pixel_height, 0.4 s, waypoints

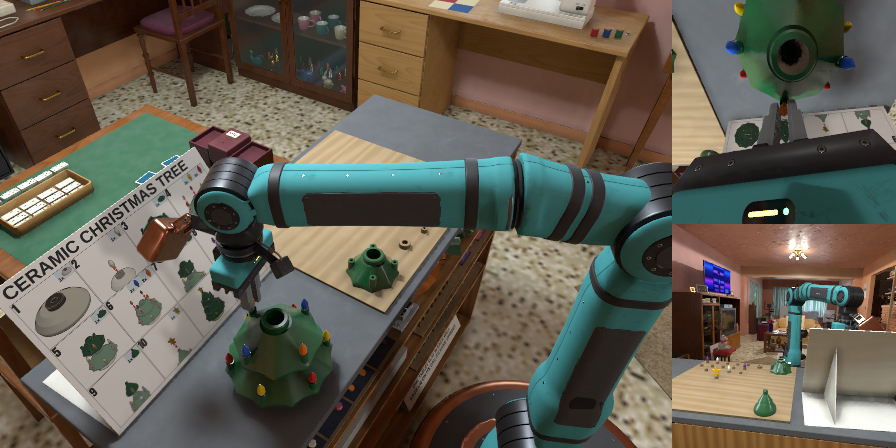R -146 670 551, 0 100 1, -40 1 -91, 11. Camera 812, 0 67 74, 100 1 0

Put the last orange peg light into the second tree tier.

R251302134500500500497
